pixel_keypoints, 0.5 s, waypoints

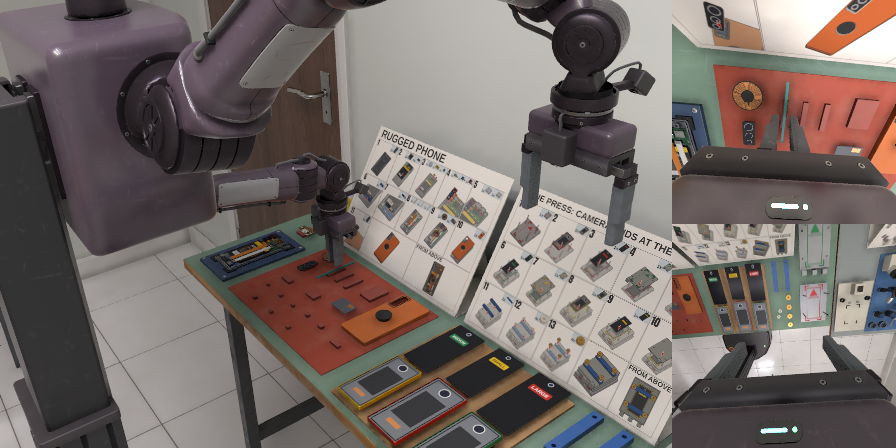R 275 -11 811, 5 88 47, 57 36 -74, 110. L -1 77 1558, 5 88 47, 57 36 -74, 14. Base. Camera 838, -6 -88 -47

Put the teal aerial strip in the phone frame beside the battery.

R743340500689458500779515500 L496490505503565505495556505 B500500500
